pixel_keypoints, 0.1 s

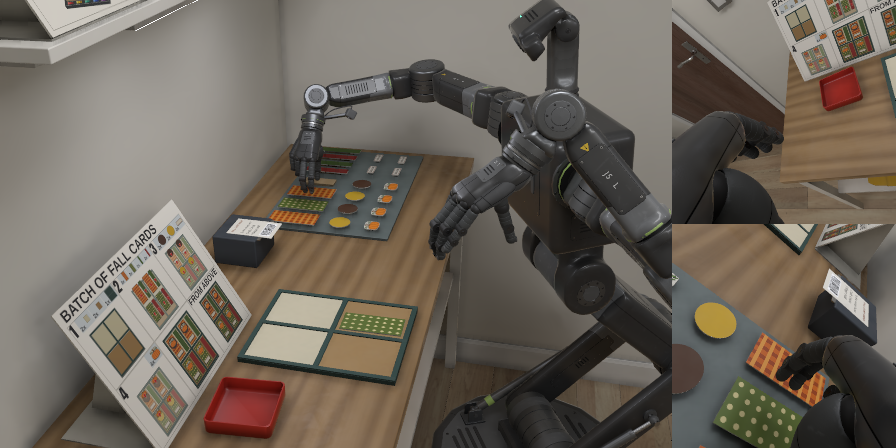R -62 -112 2024, 3 88 47, -28 46 -85, 65, tips 15 7 124, 24 87 126, 6 87 126, -10 40 66, -22 39 60. L 207 25 1132, 3 88 47, 98 -11 15, 96, tips 15 12 123, 21 -106 124, 4 -106 125, -13 -107 122, -28 -104 102. Base. Camera 1725, -3 -88 -47

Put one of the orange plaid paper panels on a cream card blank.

R473364524480416525469435522t500500500i500500500m500500500l500500500 L641414500 B500500500
